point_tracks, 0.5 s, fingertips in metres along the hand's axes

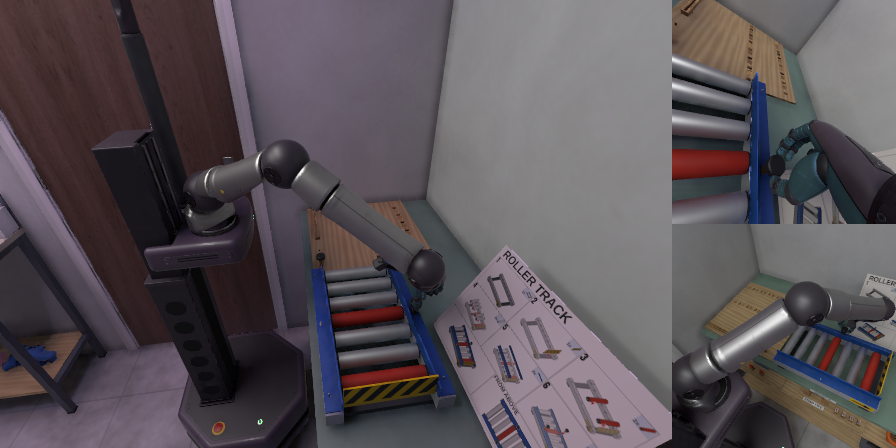R 218 201 840, 5 84 54, 38 -52 76, 28, tips 15 23 124, 24 66 125, 6 67 124, -10 41 65, -21 39 59. Base. Camera 745, -3 -84 -55
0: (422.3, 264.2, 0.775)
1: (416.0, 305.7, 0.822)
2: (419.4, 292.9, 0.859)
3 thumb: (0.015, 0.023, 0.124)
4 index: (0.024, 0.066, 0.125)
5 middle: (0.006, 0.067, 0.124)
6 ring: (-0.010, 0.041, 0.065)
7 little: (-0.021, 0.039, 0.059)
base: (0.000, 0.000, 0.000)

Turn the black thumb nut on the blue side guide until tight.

0: (421.6, 265.3, 0.776)
1: (413.9, 302.9, 0.833)
2: (418.8, 297.1, 0.850)
3 thumb: (0.020, 0.066, 0.106)
4 index: (0.021, 0.044, 0.117)
5 middle: (0.005, 0.048, 0.117)
6 ring: (-0.010, 0.041, 0.060)
7 little: (-0.021, 0.039, 0.054)
